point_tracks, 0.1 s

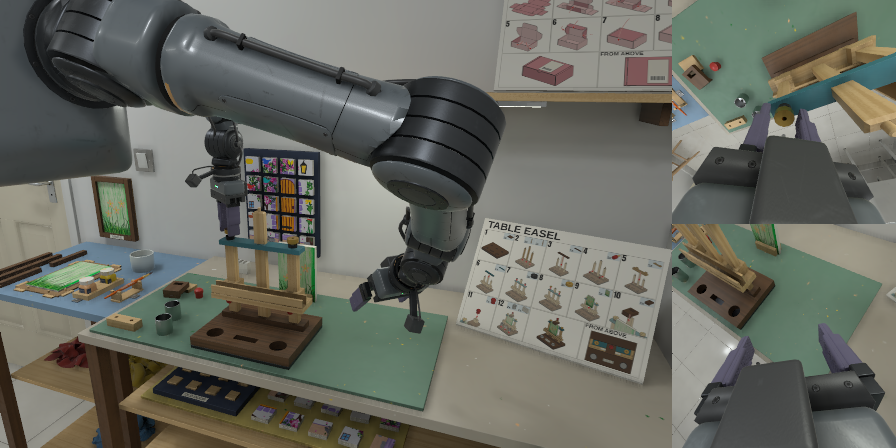R 86 149 900, -29 45 85, 92 -11 37, 94. L -261 11 1105, -1 96 29, 59 24 -77, 38. Base. Camera 605, 0 -96 -29
0: (402.7, 276.4, 0.798)
1: (352.0, 302.4, 0.878)
2: (402.5, 292.7, 0.921)
10: (225.6, 179.1, 1.070)
11: (233.6, 230.3, 1.082)
12: (223.9, 224.5, 1.127)
base: (0.000, 0.000, 0.000)

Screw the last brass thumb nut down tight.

0: (402.6, 276.3, 0.798)
1: (351.9, 302.3, 0.879)
2: (402.3, 292.7, 0.921)
10: (225.7, 179.1, 1.070)
11: (232.1, 229.3, 1.089)
12: (225.5, 225.3, 1.120)
